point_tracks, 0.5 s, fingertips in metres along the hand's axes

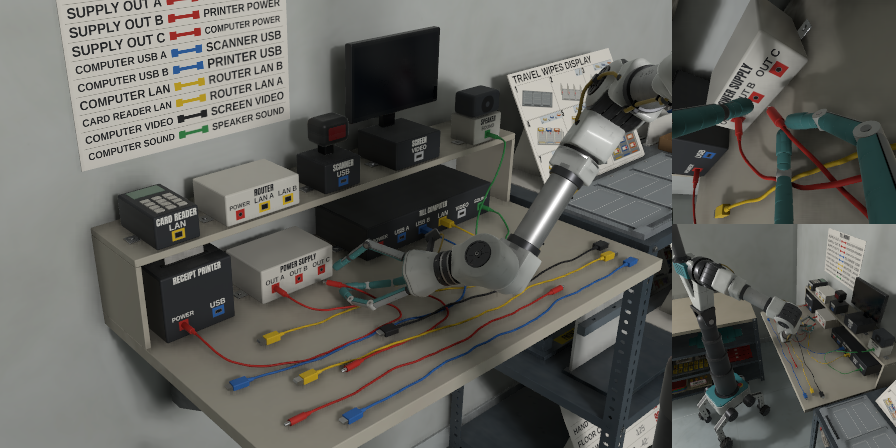R 20 115 1509, -80 19 57, 36 91 21, 25, tips 0 -40 200, 7 4 199, -8 4 200. Base. Camera 1621, -1 -91 -42
0: (400.0, 275.5, 1.440)
1: (341.2, 274.1, 1.504)
2: (350.0, 295.9, 1.514)
3 thumb: (0.000, -0.040, 0.200)
4 index: (0.007, 0.004, 0.199)
5 middle: (-0.008, 0.004, 0.200)
base: (0.000, 0.000, 0.000)

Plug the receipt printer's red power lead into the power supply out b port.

0: (404.2, 283.8, 1.442)
1: (343.8, 272.0, 1.498)
2: (349.1, 294.3, 1.512)
3 thumb: (0.000, -0.040, 0.199)
